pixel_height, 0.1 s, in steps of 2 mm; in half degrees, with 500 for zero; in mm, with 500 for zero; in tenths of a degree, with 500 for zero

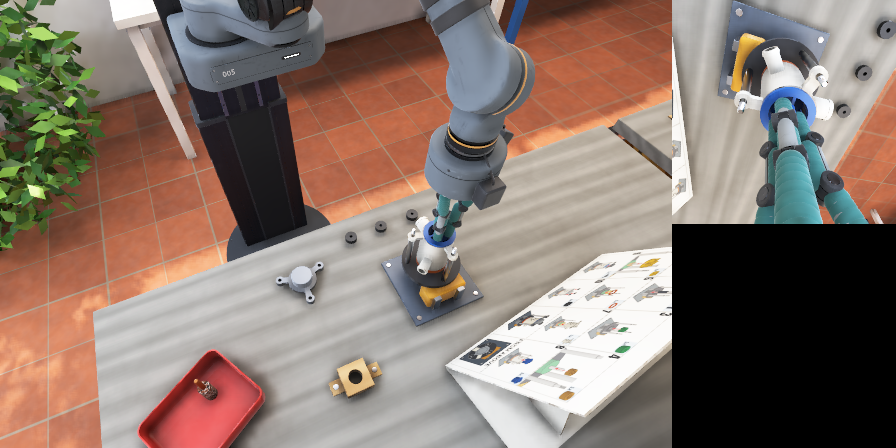R 159 575 394, -1 100 0, -99 0 12, 8. Base. Camera 1581, -3 81 58, 100 4 0

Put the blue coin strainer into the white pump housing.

R441229503500500500513 B500500500
